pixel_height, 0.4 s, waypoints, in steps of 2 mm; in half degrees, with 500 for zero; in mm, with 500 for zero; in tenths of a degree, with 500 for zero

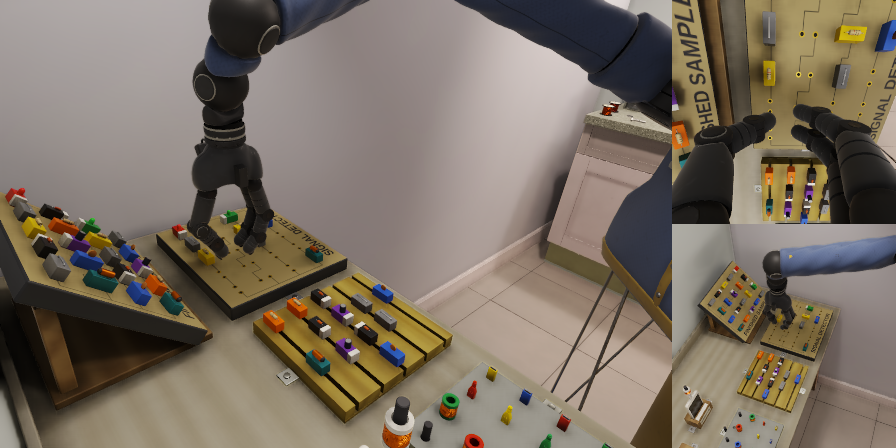R -148 396 652, 2 100 2, 76 -2 65, 21, tips 0 -22 176, 15 21 178, -15 21 178. Base. Camera 1261, 3 47 88, 100 -7 0

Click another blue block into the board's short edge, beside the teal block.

R308280432499499501499t500500500i500500500m500500500 B500500500
